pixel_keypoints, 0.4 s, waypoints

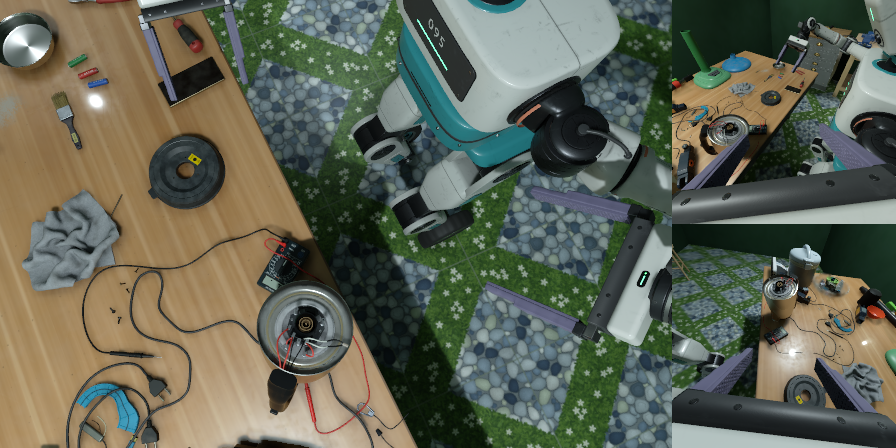R -223 -244 858, 17 84 52, -96 26 -11, 114. L 241 24 643, -65 -28 70, 45 -89 6, 128. Camera 1132, 0 -21 -98

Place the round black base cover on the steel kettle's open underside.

R355234611387337596322320611 L777574500
